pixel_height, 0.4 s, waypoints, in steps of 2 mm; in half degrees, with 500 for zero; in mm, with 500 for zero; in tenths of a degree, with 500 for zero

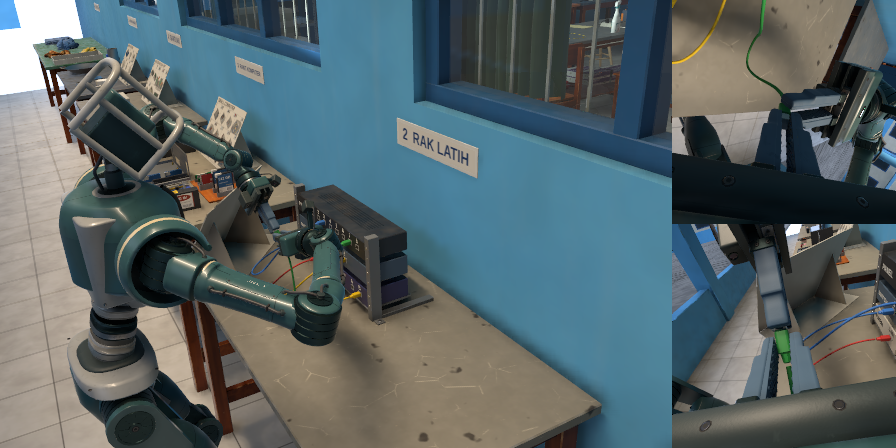R -186 683 1464, -59 22 78, 80 1 60, 13. L -205 667 1489, 43 67 -60, 40 -74 -54, 7. Base. Camera 1742, -3 41 91, 100 7 0

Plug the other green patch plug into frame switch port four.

R280235529500500500487 L273226537500500500515
